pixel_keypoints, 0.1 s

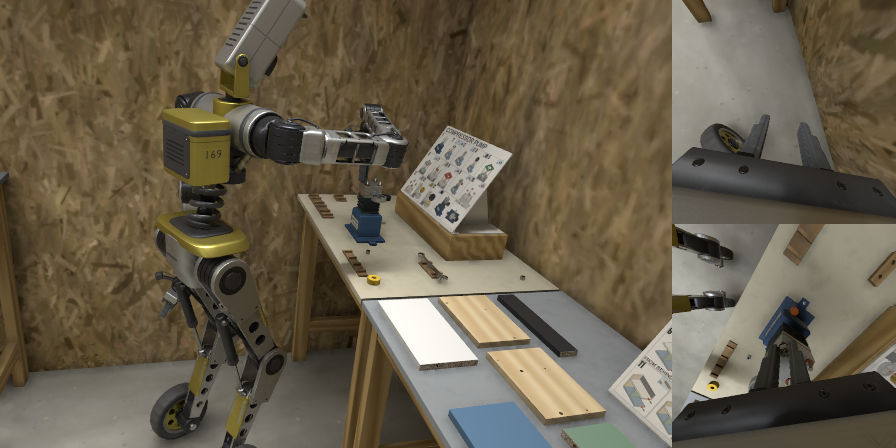R 91 -158 1660, -10 93 36, 44 -29 85, 14. L -622 317 1831, -53 73 43, 21 -38 90, 40. Base. Camera 1448, 11 -92 -36

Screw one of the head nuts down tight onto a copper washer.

R531375500525430503527428497 L344594500 B500500500
